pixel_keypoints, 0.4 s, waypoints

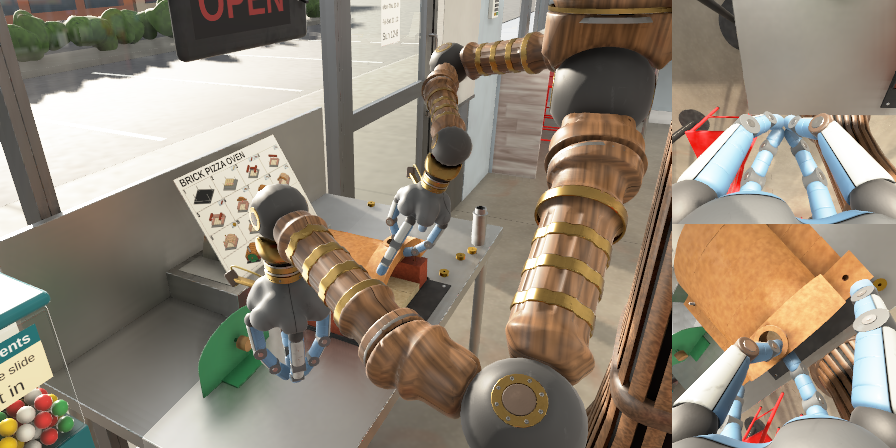R 161 55 1259, -28 77 57, 81 51 -28, 3, tips 0 -12 179, 121 0 176, 0 11 178, -115 0 177. L -70 237 871, 4 90 44, -26 -41 87, 5, tips 0 12 179, 13 0 180, 0 -12 179, -14 0 180. Base. Camera 787, -4 -90 -43

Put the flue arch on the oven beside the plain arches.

R585483505563538504569544506t500527481i500500500m500465473r499500499 L452622500456706497459718502t500499500i499500500m501500500r501500499
